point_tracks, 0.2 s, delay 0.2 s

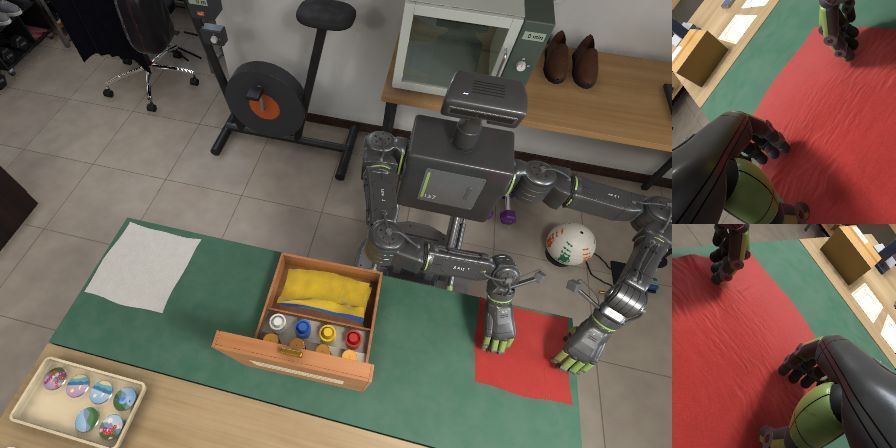R 429 295 1100, -3 47 88, 13 88 -46, 58, tips 15 11 124, 21 84 126, 4 83 126, -12 84 122, -28 86 110. L 605 338 1077, 3 49 87, 61 -70 37, 57, tips 15 -10 124, 21 -81 126, 4 -83 125, -12 -84 122, -28 -85 109. Base. Camera 1864, 1 -54 -84
0: (509.7, 319.6, 0.994)
1: (487.2, 317.0, 1.118)
2: (496.1, 345.4, 1.082)
3: (0.015, 0.011, 0.124)
4: (0.021, 0.084, 0.126)
5: (0.004, 0.083, 0.126)
6: (-0.012, 0.084, 0.122)
7: (-0.028, 0.086, 0.110)
10: (583.7, 338.6, 0.973)
11: (566.5, 337.6, 1.092)
12: (554.9, 360.9, 1.063)
13: (0.015, -0.010, 0.124)
14: (0.021, -0.081, 0.126)
15: (0.004, -0.083, 0.125)
16: (-0.012, -0.084, 0.122)
17: (-0.028, -0.085, 0.109)
base: (0.000, 0.000, 0.000)

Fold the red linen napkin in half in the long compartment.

0: (509.0, 320.1, 0.997)
1: (488.3, 321.8, 1.118)
2: (496.5, 349.8, 1.076)
3: (0.015, 0.010, 0.125)
4: (0.021, 0.083, 0.126)
5: (0.004, 0.082, 0.125)
10: (583.1, 337.4, 0.977)
11: (563.2, 339.2, 1.096)
12: (554.3, 363.4, 1.060)
14: (0.021, -0.083, 0.126)
15: (0.004, -0.084, 0.125)
